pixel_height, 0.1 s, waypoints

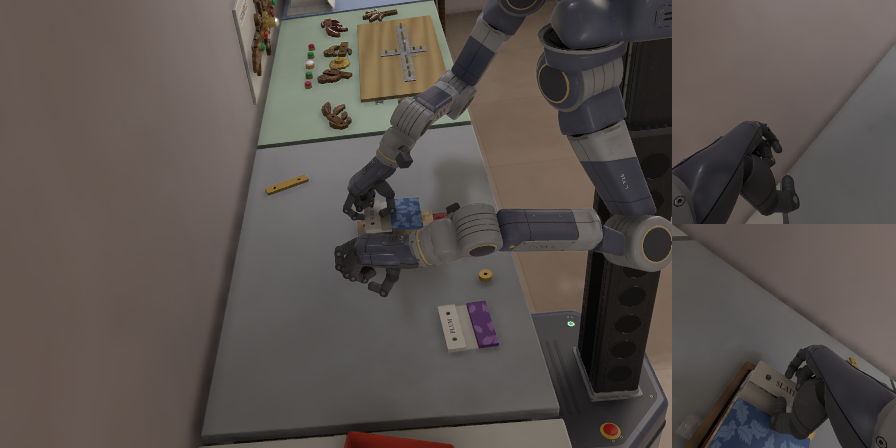R -42 876 1170, 5 99 -11, -100 5 -1, 17, tips 17 25 107, 17 68 108, 7 45 62, -10 42 56, -22 42 51. L -73 781 865, -54 84 -4, 81 51 -28, 22, tips 16 -21 107, 17 -72 108, 6 -44 74, -10 -40 66, -22 -39 60. Base. Camera 944, -8 60 80, 99 14 0

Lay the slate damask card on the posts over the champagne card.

R372219067500500500485t500511497i502489496m500500500r500499500l500500500 L355283164500500500501t501499500i501500500m500500500r500500499l500500500 B500500500
